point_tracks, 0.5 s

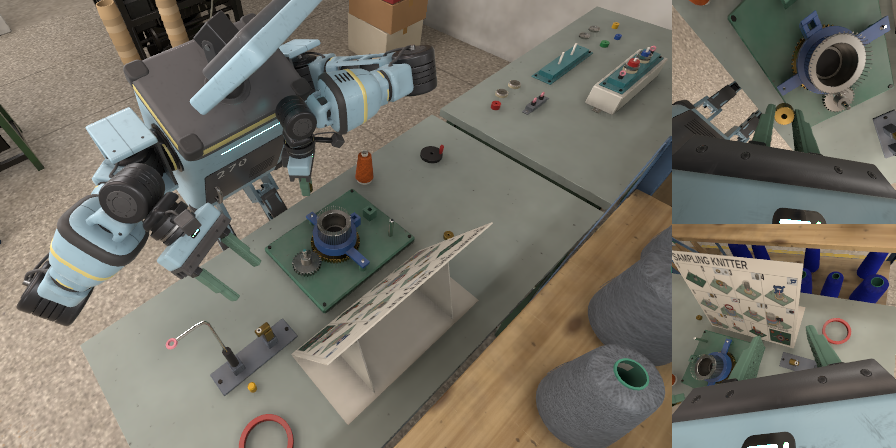R -155 87 672, 68 64 37, -39 74 -55, 60. L -73 -94 1010, 5 61 79, -8 79 -60, 25. Base. Camera 1750, -4 -62 -78
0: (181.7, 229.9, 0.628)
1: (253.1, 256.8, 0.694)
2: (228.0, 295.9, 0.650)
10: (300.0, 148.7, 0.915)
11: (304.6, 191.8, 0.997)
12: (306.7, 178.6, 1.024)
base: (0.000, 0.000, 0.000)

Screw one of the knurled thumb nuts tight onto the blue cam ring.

0: (182.0, 229.9, 0.628)
1: (253.4, 256.8, 0.695)
2: (228.4, 295.9, 0.650)
10: (297.0, 175.1, 0.980)
11: (301.8, 210.0, 1.069)
12: (302.8, 204.2, 1.081)
